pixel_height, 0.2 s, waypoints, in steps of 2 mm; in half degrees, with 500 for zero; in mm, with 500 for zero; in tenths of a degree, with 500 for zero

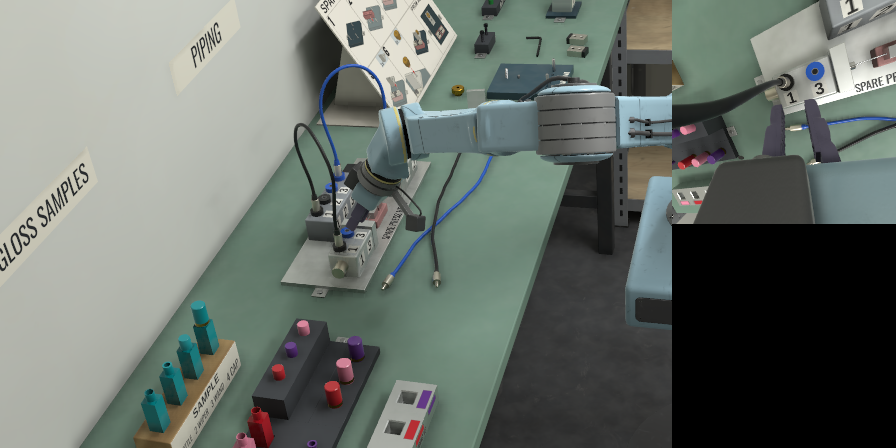R -119 991 1505, -51 85 15, 47 13 88, 21. Base. Camera 1901, -8 55 83, 99 15 0

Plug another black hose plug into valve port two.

R362221452486509491500 B500500500
